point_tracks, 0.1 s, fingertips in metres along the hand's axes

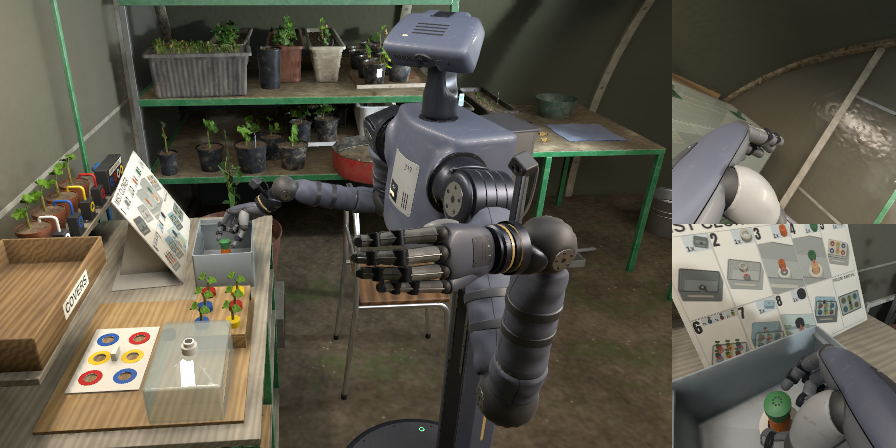R -312 45 1602, -40 91 -11, -79 -28 55, 29, tips 15 16 124, 15 77 125, 6 44 74, -10 40 66, -21 40 59. L 46 21 649, -96 2 27, 26 -6 96, 96, tips 15 12 123, 21 -106 124, 4 -106 125, -13 -107 122, -28 -104 102. Base. Camera 828, 0 -90 -43
0: (243.5, 200.7, 1.615)
1: (232.0, 241.2, 1.588)
2: (220.3, 236.2, 1.615)
3 thumb: (0.015, 0.016, 0.124)
4 index: (0.015, 0.077, 0.125)
5 middle: (0.006, 0.044, 0.074)
6 ring: (-0.010, 0.040, 0.066)
7 little: (-0.021, 0.040, 0.059)
10: (481.5, 239.9, 0.617)
11: (383.6, 236.8, 0.705)
12: (363.8, 245.8, 0.593)
13 thumb: (0.015, 0.012, 0.123)
14 index: (0.021, -0.106, 0.124)
15 middle: (0.004, -0.106, 0.125)
16 ring: (-0.013, -0.107, 0.122)
17 little: (-0.028, -0.104, 0.102)
base: (0.000, 0.000, 0.000)

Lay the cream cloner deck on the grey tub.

0: (241.2, 195.1, 1.605)
1: (229.7, 235.8, 1.578)
2: (218.1, 231.0, 1.603)
3 thumb: (0.015, 0.018, 0.124)
4 index: (0.015, 0.075, 0.125)
6 ring: (-0.010, 0.040, 0.065)
7 little: (-0.021, 0.040, 0.058)
10: (481.6, 239.7, 0.617)
11: (383.7, 236.6, 0.705)
12: (364.0, 245.5, 0.593)
